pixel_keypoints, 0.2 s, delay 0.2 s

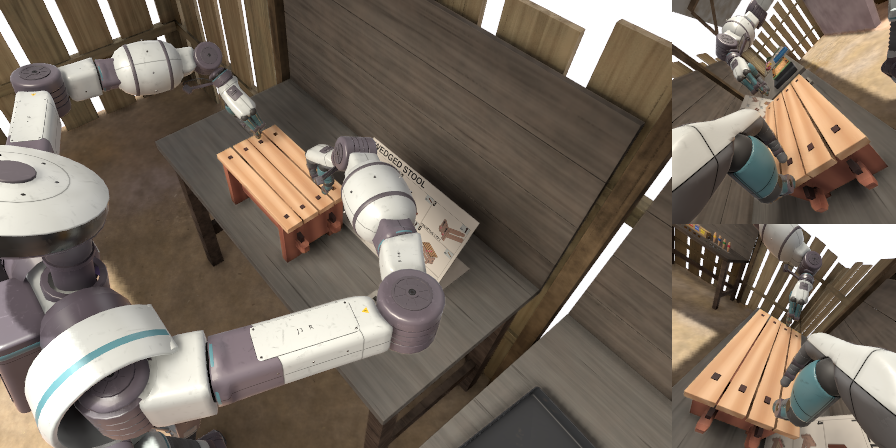R -43 -114 1423, -3 56 83, -54 -71 45, 11, tips 21 36 153, 23 80 155, 9 54 93. L -261 -295 1606, 26 53 81, -67 -50 54, 11, tips 22 -36 153, 23 -80 155, 9 -54 93. Base. Camera 1323, 0 -61 -79

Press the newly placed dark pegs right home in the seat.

R484395500488445499480431502t500501500i499500500m500500500 L403324507414359508422367505t500500500i500500500m500500500 B500500500
